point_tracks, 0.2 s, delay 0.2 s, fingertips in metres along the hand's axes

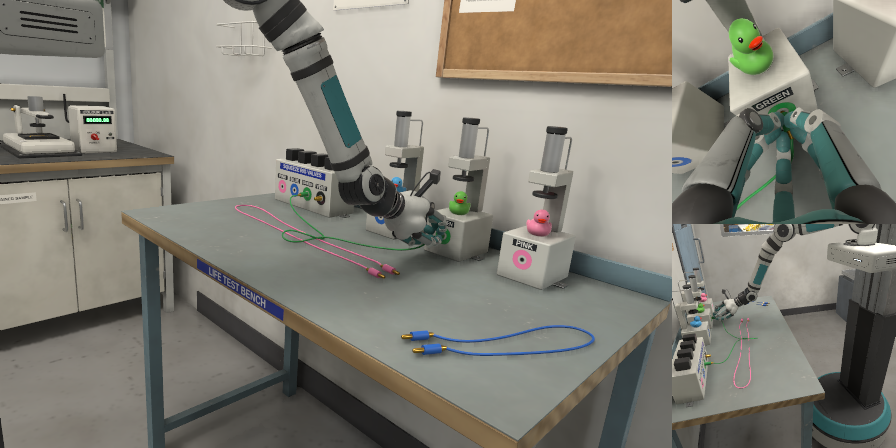R 217 17 1093, 67 35 65, -28 93 -22, 13, tips 0 -12 147, 12 -3 147, 10 13 148, -10 13 148, -11 -3 146. Base. Camera 358, 7 -96 -27
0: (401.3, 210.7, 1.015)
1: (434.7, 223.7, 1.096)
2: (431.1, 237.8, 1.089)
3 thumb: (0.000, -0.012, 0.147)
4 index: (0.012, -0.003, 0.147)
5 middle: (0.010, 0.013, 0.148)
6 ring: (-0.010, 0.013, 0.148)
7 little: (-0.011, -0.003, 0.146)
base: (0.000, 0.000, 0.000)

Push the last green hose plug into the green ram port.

0: (405.7, 208.6, 1.023)
1: (438.2, 222.9, 1.103)
2: (436.2, 231.3, 1.099)
4 index: (0.011, -0.004, 0.147)
5 middle: (0.004, 0.005, 0.144)
6 ring: (-0.002, 0.004, 0.144)
